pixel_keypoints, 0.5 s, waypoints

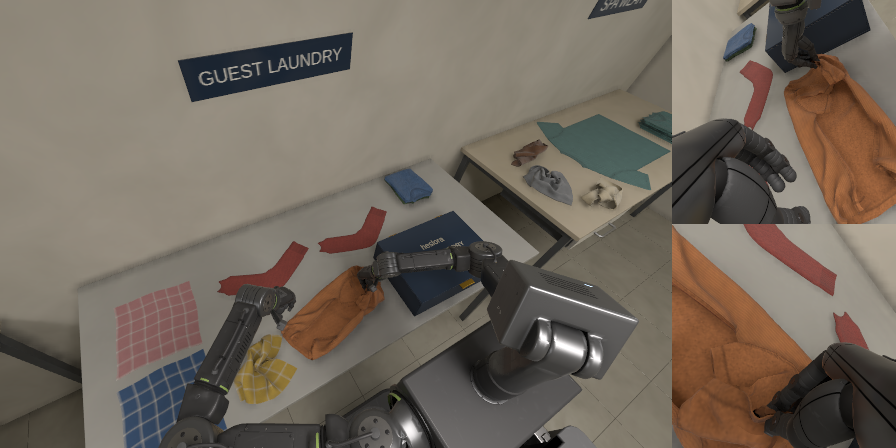R 115 237 1132, 15 76 63, -71 -36 60, 0, tips 13 34 104, 18 44 106, 3 40 106, -11 38 102, -24 40 92. L -151 259 898, -13 72 69, -53 54 -66, 22, tips 13 -22 104, 18 -56 105, 3 -56 105, -11 -57 102, -23 -59 92. Base. Camera 1116, 5 -64 -77

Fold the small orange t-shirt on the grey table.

R511553559522590539518587541t508543467i496472484m503485490r500500500l500501500 L449595500442639497453620503t500500500i500500500m500500500r500500500l500500500 B500500499
